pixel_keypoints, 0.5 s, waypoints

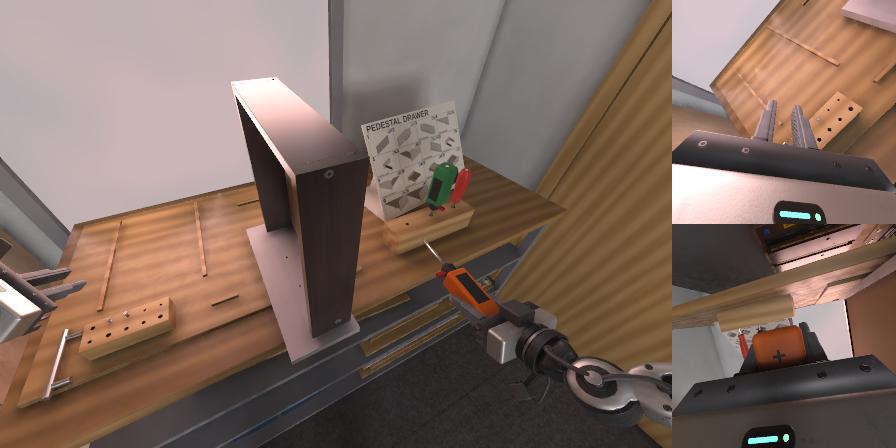R 259 145 503, -32 -28 91, -94 23 -26, 42. L -462 97 443, -4 -4 100, 76 65 6, 22. Base. Camera 540, 0 -75 -66

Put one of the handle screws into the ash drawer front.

R691672499641603496620615501 L181601673265634575254616614 B500500500
